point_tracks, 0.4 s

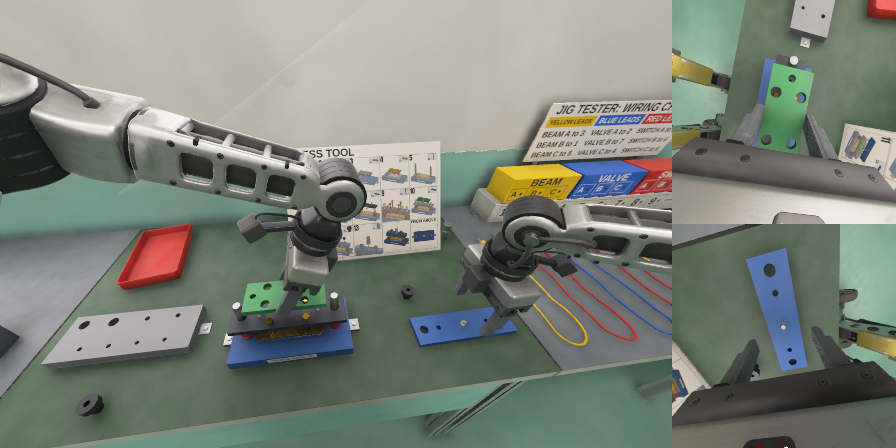R 264 162 442, 0 78 62, 14 62 -77, 74. L -85 113 388, -42 74 53, -12 -62 78, 56. Base. Camera 476, 0 -78 -62
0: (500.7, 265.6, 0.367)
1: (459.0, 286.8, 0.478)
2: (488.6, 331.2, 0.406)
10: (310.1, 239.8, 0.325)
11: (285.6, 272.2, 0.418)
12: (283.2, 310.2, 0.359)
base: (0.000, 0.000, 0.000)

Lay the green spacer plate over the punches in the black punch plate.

0: (500.9, 265.7, 0.367)
1: (459.1, 286.8, 0.478)
2: (488.7, 331.2, 0.406)
10: (310.2, 241.6, 0.327)
11: (285.5, 275.6, 0.415)
12: (283.6, 308.5, 0.365)
